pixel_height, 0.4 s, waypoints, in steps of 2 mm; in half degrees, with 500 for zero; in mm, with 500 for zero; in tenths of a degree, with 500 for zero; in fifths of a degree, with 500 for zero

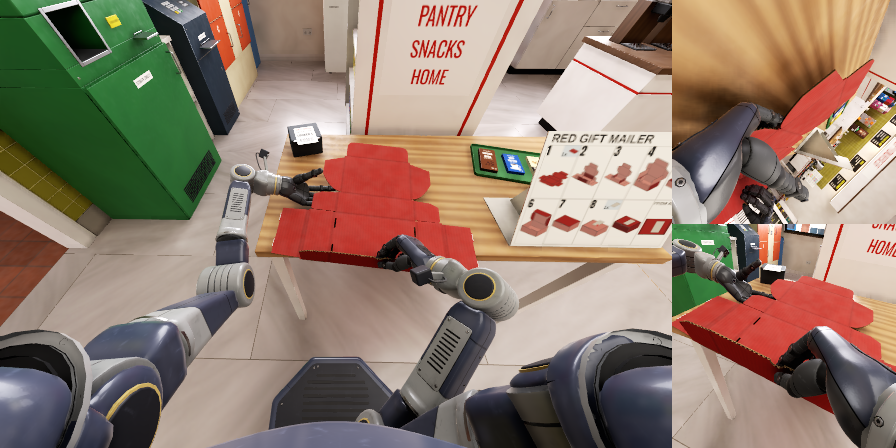R 113 491 266, -52 84 13, -3 -18 98, 0, tips 15 41 124, 21 54 125, 4 52 125, -12 50 121, -27 50 109. L -29 455 513, 95 -31 -6, -31 -91 -27, 96, tips 15 12 123, 21 -104 125, 4 -106 125, -13 -107 122, -28 -104 102. Base. Head 0 52. Camera 1344, 0 79 61, 100 0 0

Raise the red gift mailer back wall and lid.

R381260426500500501503t500498500i498503500m500503500r500503500l500503500 L325181444t500500500i500496498m500500500r500502500l500500501 B500500500 E499499
